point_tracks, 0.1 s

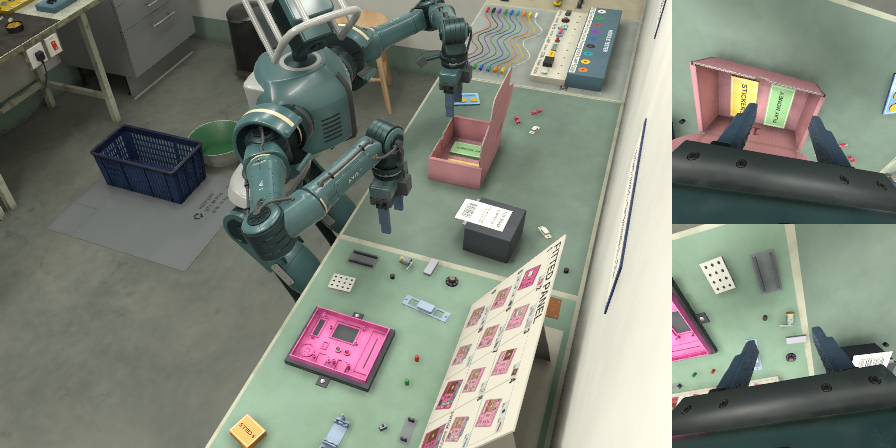R 124 -17 1396, 13 75 65, 40 -64 66, 69. L 317 -321 1711, 12 75 65, 40 -64 66, 66. Base. Camera 1082, -6 -74 -67
0: (387.2, 171.6, 1.318)
1: (384.4, 228.6, 1.366)
2: (398.3, 202.8, 1.425)
10: (452.9, 63.0, 1.633)
11: (457.4, 95.7, 1.739)
12: (448.4, 112.2, 1.682)
base: (0.000, 0.000, 0.000)

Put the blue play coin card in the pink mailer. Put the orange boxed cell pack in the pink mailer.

0: (381.7, 178.5, 1.305)
1: (378.8, 235.7, 1.354)
2: (393.5, 209.5, 1.412)
10: (454.0, 60.3, 1.652)
11: (457.9, 92.6, 1.759)
12: (450.0, 109.0, 1.701)
